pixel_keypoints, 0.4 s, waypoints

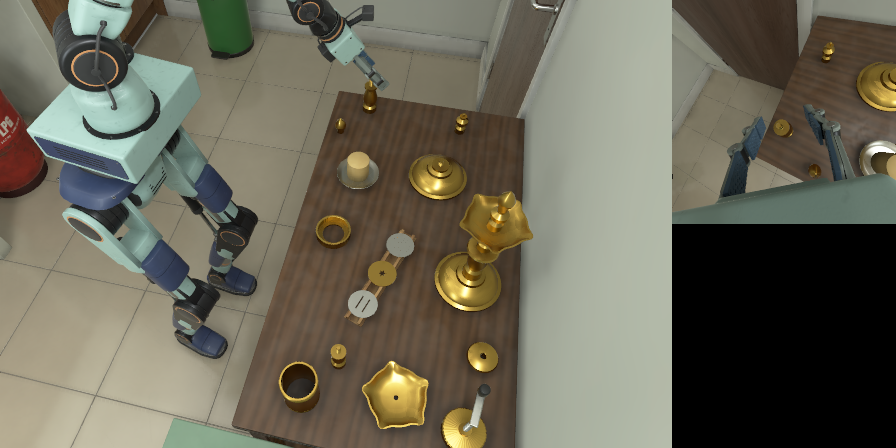R 91 -364 1183, 54 24 80, 38 78 -50, 69. Base. Camera 932, -1 -54 -84

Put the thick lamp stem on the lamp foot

R506234511524255511541290512 B500500500
